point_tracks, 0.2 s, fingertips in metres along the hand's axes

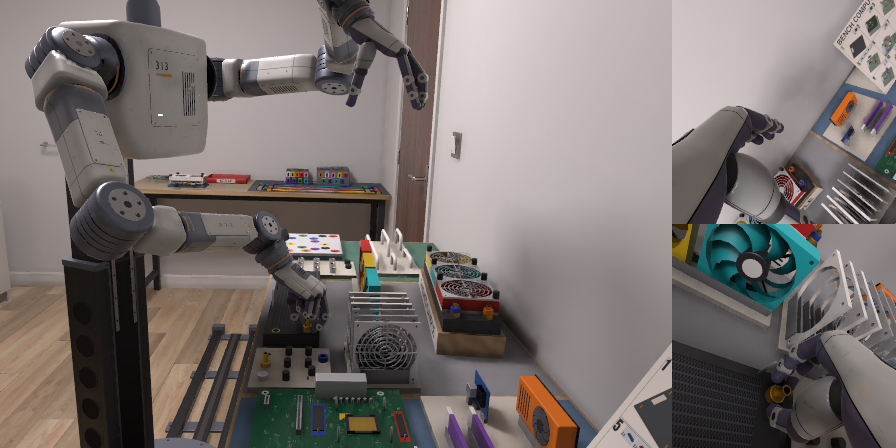R -61 214 1073, -3 98 22, 97 8 -22, 21, tips 14 28 124, 24 64 125, 5 63 125, -10 43 58, -22 41 53. L 81 -211 857, -3 97 22, -92 -12 37, 96, tips 15 12 123, 21 -106 124, 4 -106 125, -13 -107 122, -28 -104 102. Base. Camera 1299, 3 -97 -22
0: (307.5, 269.4, 1.047)
1: (297.5, 321.7, 1.077)
2: (315.7, 324.0, 1.068)
3 thumb: (0.014, 0.028, 0.124)
4 index: (0.024, 0.064, 0.125)
5 middle: (0.005, 0.063, 0.125)
6 ring: (-0.010, 0.043, 0.058)
7 little: (-0.022, 0.041, 0.053)
10: (386.5, 25.4, 0.830)
11: (350.9, 99.1, 0.878)
12: (415.9, 100.8, 0.835)
13 thumb: (0.015, 0.012, 0.123)
14 index: (0.021, -0.106, 0.124)
15 middle: (0.004, -0.106, 0.125)
16 ring: (-0.013, -0.107, 0.122)
17 little: (-0.028, -0.104, 0.102)
base: (0.000, 0.000, 0.000)

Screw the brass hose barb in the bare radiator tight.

0: (307.3, 269.7, 1.045)
1: (296.7, 323.3, 1.069)
2: (316.0, 322.7, 1.075)
4 index: (0.024, 0.065, 0.125)
5 middle: (0.006, 0.065, 0.125)
6 ring: (-0.010, 0.040, 0.062)
7 little: (-0.021, 0.039, 0.056)
10: (386.9, 25.5, 0.830)
11: (351.2, 99.1, 0.878)
12: (416.2, 100.9, 0.836)
